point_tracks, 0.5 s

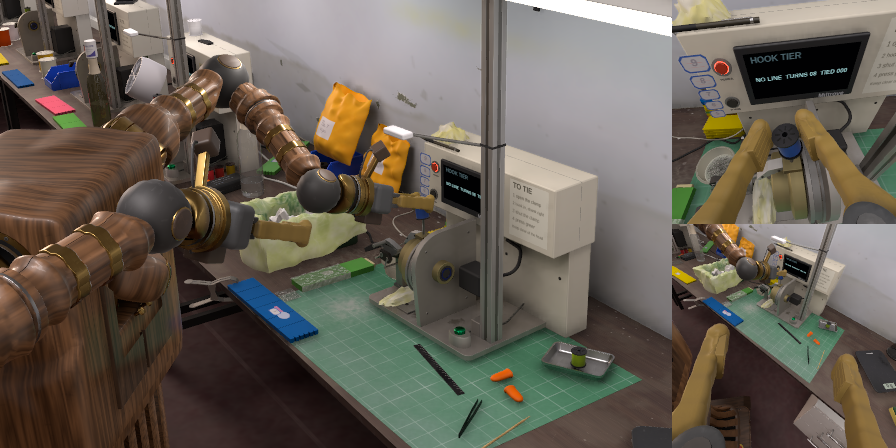R -90 -2 1133, 41 2 91, 89 22 -41, 100. L 145 -38 1697, 83 7 56, 54 14 -83, 24. Camera 881, -6 -91 -40
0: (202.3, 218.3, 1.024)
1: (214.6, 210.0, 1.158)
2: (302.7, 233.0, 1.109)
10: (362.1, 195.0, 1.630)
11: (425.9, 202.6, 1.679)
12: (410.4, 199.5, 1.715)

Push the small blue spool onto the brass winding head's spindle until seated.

0: (202.3, 218.4, 1.024)
1: (214.8, 210.1, 1.158)
2: (302.8, 233.0, 1.109)
10: (361.5, 195.1, 1.633)
11: (421.6, 202.0, 1.690)
12: (414.1, 200.9, 1.707)
